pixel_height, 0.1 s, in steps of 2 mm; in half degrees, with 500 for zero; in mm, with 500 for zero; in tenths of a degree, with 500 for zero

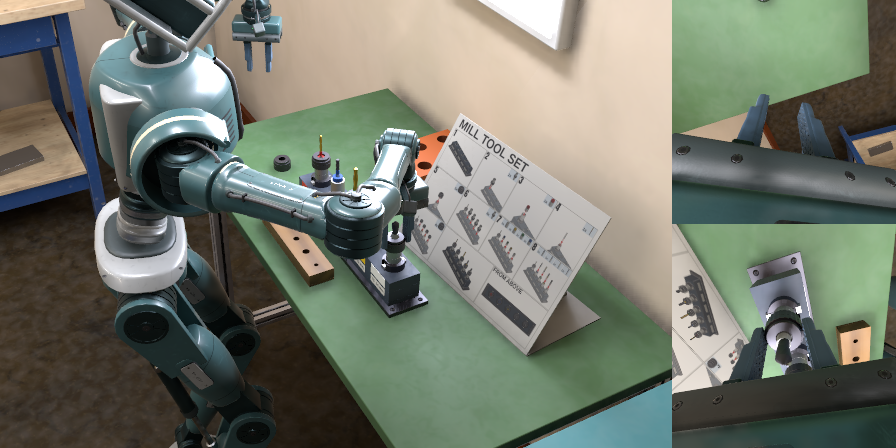R 112 1055 1317, 0 100 0, -91 0 -41, 40. L -185 987 1893, -1 100 0, -100 -1 9, 34. Base. Camera 2014, 0 61 79, 100 0 0

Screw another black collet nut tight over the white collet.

R393237480500536500490 L258065513500500500500
